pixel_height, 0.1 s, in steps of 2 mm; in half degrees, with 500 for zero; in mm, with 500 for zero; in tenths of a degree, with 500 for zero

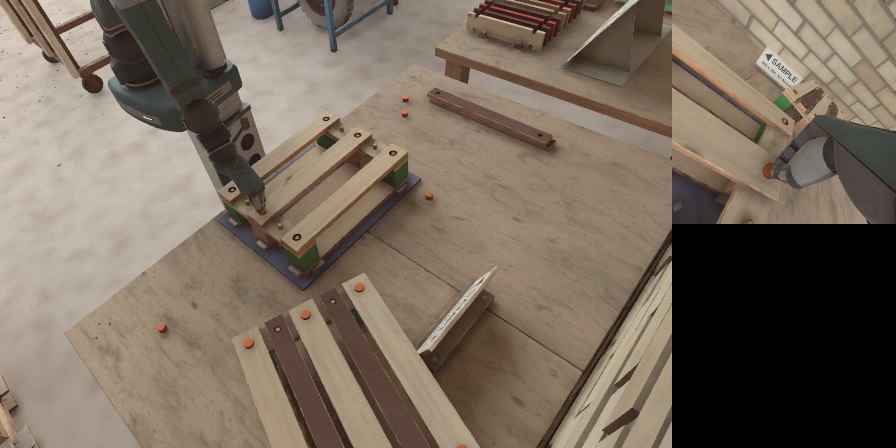R -271 749 680, 0 100 0, 61 0 -79, 0, tips 15 40 124, 17 51 125, 6 44 73. Base. Camera 1738, -9 77 63, 99 12 0

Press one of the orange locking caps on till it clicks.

R259206493t501504499i501495498m500500497 B500500500
